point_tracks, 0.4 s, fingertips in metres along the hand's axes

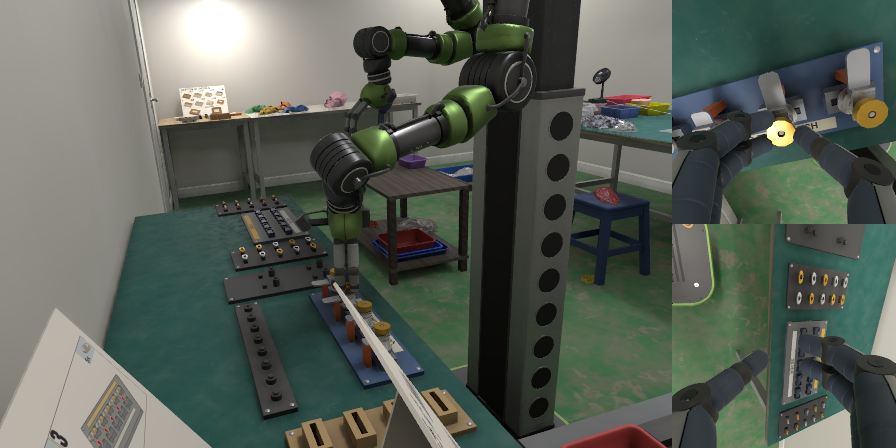R 64 -221 1292, -37 93 8, -81 -28 -52, 26, tips 0 -22 145, 12 21 147, -12 21 147. L 22 102 895, 5 95 29, 5 -30 95, 16, tips 0 17 145, 12 -17 147, -12 -16 146. Base. Camera 450, -6 -95 -31
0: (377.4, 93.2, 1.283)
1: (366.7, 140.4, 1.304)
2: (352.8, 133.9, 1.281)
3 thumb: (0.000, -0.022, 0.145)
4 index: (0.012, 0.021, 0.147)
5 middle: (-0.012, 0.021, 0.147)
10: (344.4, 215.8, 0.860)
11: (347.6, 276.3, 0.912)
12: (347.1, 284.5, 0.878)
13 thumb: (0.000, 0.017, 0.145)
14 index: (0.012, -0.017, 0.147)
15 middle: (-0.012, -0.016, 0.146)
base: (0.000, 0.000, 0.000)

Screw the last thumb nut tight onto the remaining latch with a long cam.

0: (377.3, 93.2, 1.283)
1: (366.5, 140.5, 1.304)
2: (352.7, 133.9, 1.281)
4 index: (0.012, 0.020, 0.147)
10: (352.1, 215.6, 0.861)
11: (353.8, 279.6, 0.899)
12: (343.6, 281.6, 0.889)
13 thumb: (0.000, 0.008, 0.142)
14 index: (0.012, -0.010, 0.144)
15 middle: (-0.012, -0.009, 0.144)
